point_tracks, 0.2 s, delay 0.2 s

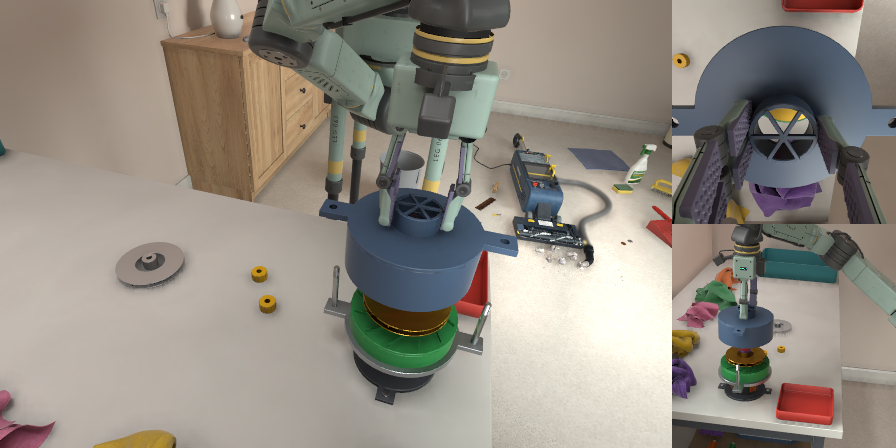R 88 -18 426, -4 81 59, 96 20 -21, 50. Base. Camera 489, 4 -80 -59
0: (440.6, 93.6, 0.355)
1: (385.6, 199.7, 0.433)
2: (451.7, 212.5, 0.419)
base: (0.000, 0.000, 0.000)

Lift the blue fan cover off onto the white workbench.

0: (316.8, 91.8, 0.357)
1: (287.2, 200.9, 0.431)
2: (343.2, 207.5, 0.425)
